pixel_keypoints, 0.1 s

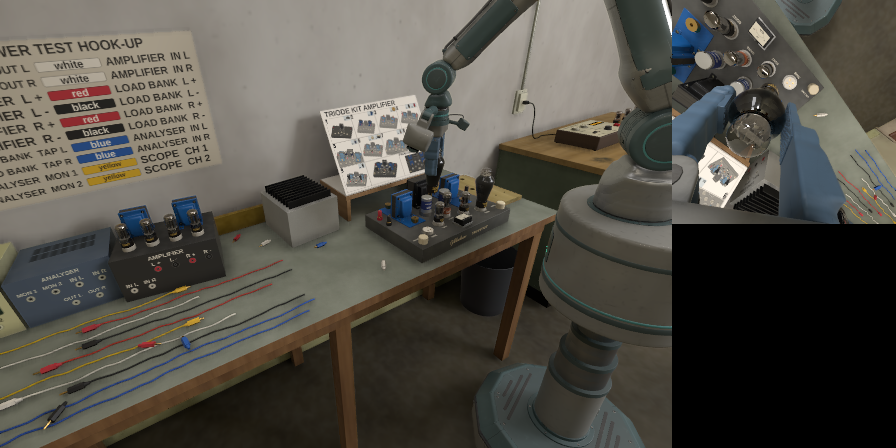R 273 -153 965, 6 86 50, -48 46 -75, 58. Base. Camera 589, -7 -87 -49

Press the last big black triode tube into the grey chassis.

R594377488594433485588446491 B500500500
